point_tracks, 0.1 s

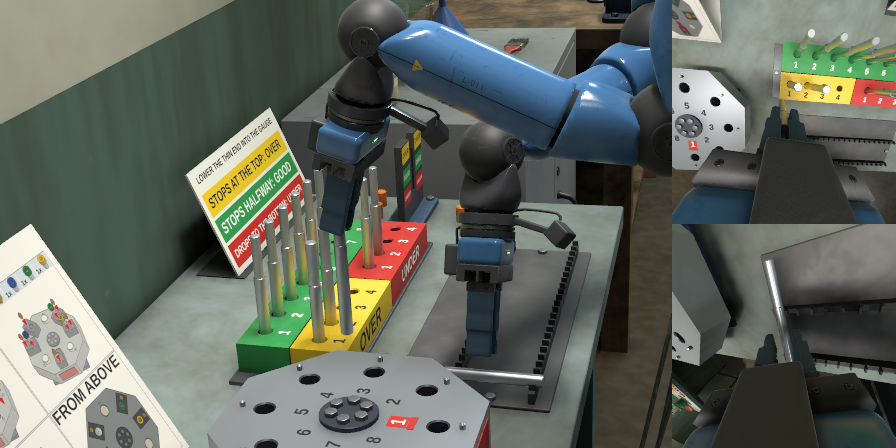R 169 139 1296, -5 100 0, 32 1 95, 25. L 1 -6 1274, -17 87 47, 40 -37 84, 13. Base. Camera 681, -8 -92 -37
0: (486.0, 239.5, 1.296)
1: (476.9, 344.8, 1.274)
2: (484.4, 341.4, 1.317)
10: (354.8, 121.8, 1.218)
11: (341.7, 212.5, 1.288)
12: (330.3, 223.2, 1.260)
base: (0.000, 0.000, 0.000)

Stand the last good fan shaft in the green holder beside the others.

0: (485.1, 255.2, 1.296)
1: (475.9, 360.8, 1.275)
2: (483.5, 356.8, 1.318)
10: (354.9, 121.1, 1.218)
11: (341.1, 212.6, 1.286)
12: (331.1, 221.9, 1.262)
